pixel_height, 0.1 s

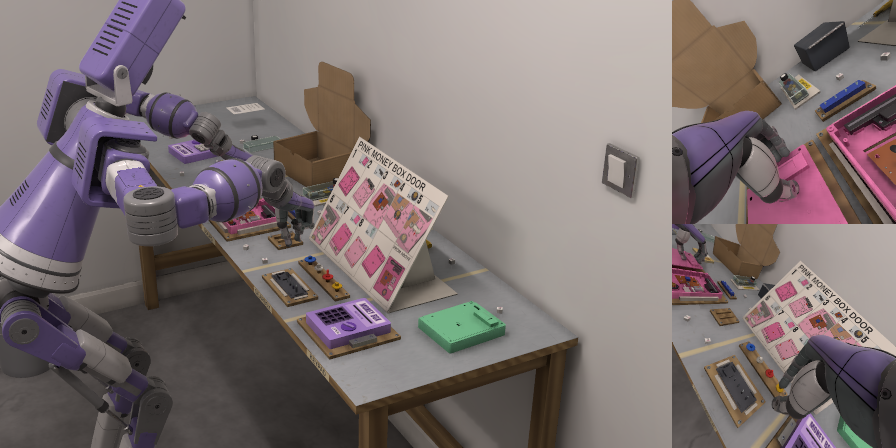R -99 949 1883, 0 100 0, 62 0 78, 5, tips 15 32 125, 15 61 125, 6 43 74, -10 40 66. L -262 1081 2462, 0 100 0, -87 0 -48, 36, tips 15 -21 124, 21 -72 125, 4 -72 125, -12 -73 121. Base. Camera 1122, 0 44 90, 100 0 0

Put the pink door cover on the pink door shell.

R292237172500500500499t501500500i500500500m500500499r500500500 L245187041500500500494t500496500i500504500m500504500r500504500
